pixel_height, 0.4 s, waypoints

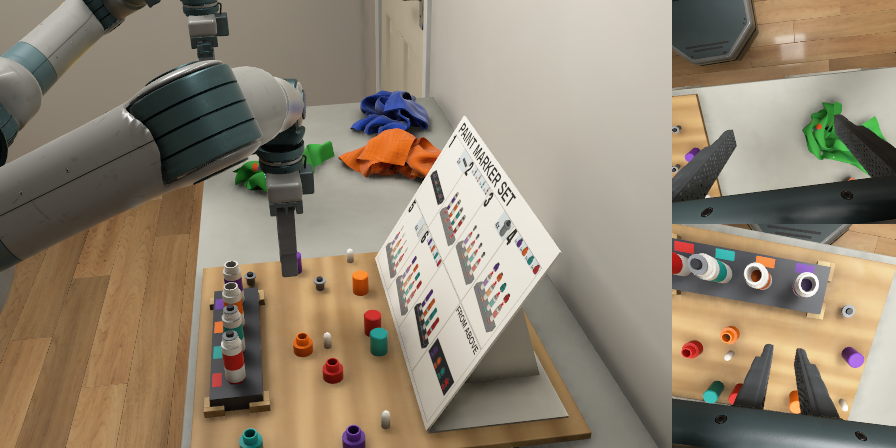R -98 633 974, -1 100 -1, -13 1 99, 28. L -255 502 1347, 0 100 0, -16 0 99, 128. Camera 746, -2 50 86, 100 4 0

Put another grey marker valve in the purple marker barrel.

R317261068501500499500 L211098243
